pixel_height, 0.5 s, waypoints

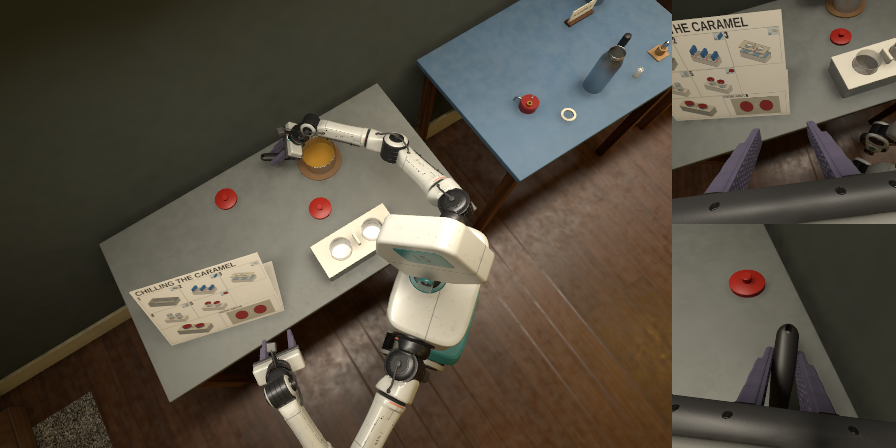R -368 1552 810, -66 74 -9, -12 1 99, 31. L -278 1348 112, -21 82 53, 93 0 37, 66. Base. Camera 1630, -8 94 33, 100 8 0

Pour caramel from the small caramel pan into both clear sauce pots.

R274167078500471500469 L277339281501499500500 B499500500
